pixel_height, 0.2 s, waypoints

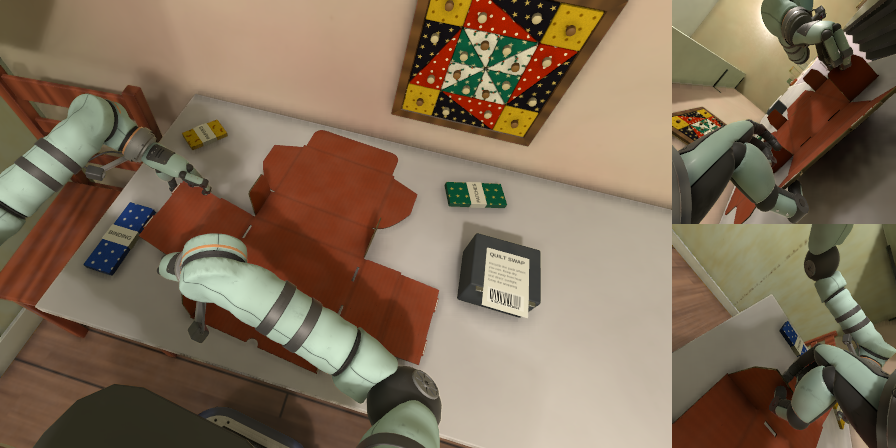R -204 600 262, 7 98 20, -93 -1 38, 0, tips 15 32 90, 16 43 92, 5 38 53. L -236 602 442, 36 93 -11, -88 38 28, 29, tips 13 -11 91, 13 -68 91, 5 -37 62. Base. Camera 659, 5 84 54, 100 -6 0

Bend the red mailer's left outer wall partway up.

R193281055499500499501t504521485i505481483m500500500 L204189085504500511499t500499499i500500500m500500500 B500500500
